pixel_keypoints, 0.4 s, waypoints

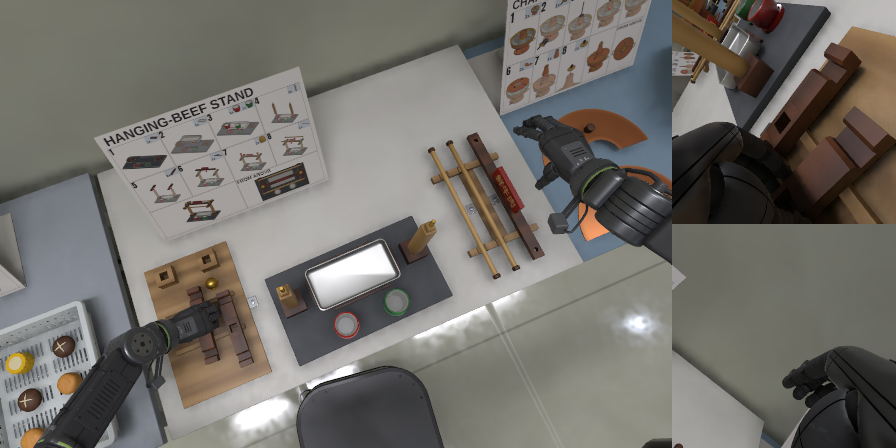R 315 -111 736, -12 -4 99, -31 -95 -8, 81, tips 9 -12 102, 18 86 105, 3 84 105, -10 84 102, -23 83 89. L -293 222 990, -13 12 98, -92 35 -16, 22, tips 12 -23 107, 19 -58 105, 3 -58 105, -10 -67 102, -23 -69 92. Base. Camera 1047, 0 -28 -96

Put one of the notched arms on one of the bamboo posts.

R738383500698439500682355500t500500501m500500500r500500500l500500500 L351657454355651460368643458t500469490i499514495m501514494r500501500l500500500 B500500500
